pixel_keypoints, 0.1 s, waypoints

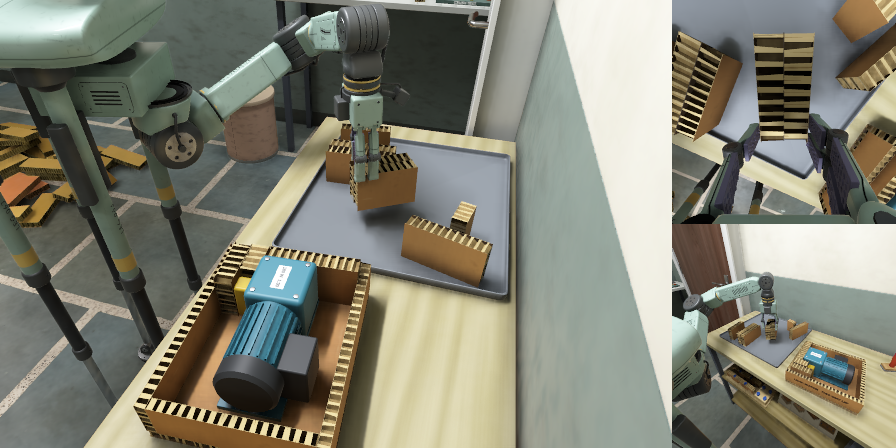R 49 -118 861, 3 78 62, 23 60 -76, 58. Base. Camera 1490, 0 -78 -63

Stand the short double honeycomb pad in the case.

R511281408513373407532391404 B500500500
